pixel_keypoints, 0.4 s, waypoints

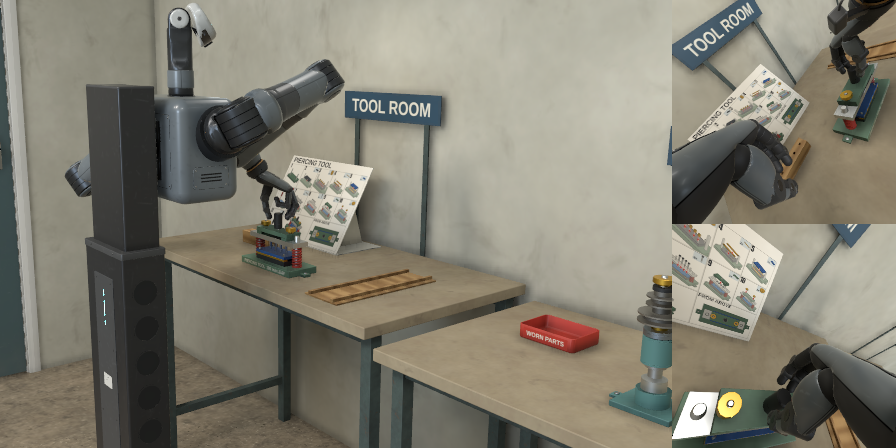R -167 -28 2272, -1 98 21, 99 -2 15, 36, tips 17 20 123, 26 73 125, 6 72 125, -13 40 66. L -376 -130 2471, -1 98 20, -98 3 -21, 18, tips 17 -29 124, 25 -64 125, 6 -64 125, -13 -40 67. Base. Camera 1393, 1 -98 -20

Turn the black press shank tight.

R442423501436485494447482507t500501500i500500499m500500500r500500500 L380381500377438500386437499t500501500i500500500m500500500r500500500 B500500500
